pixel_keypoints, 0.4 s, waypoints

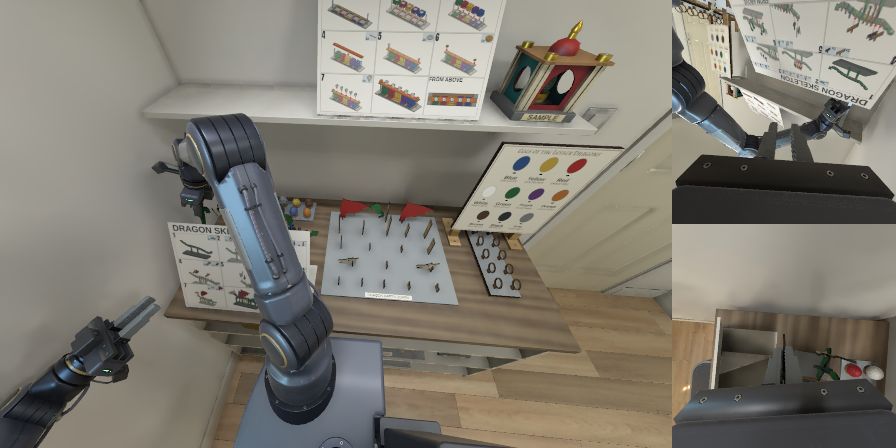R -443 -40 724, -35 63 69, -9 -76 65, 3. L -408 179 490, 61 -68 40, -77 -43 47, 18. Base. Head -86 49. Camera 761, 0 -65 -76

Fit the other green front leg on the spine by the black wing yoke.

R380457596386495601388490591 L257696500311613500317628500 B500500500 E500500
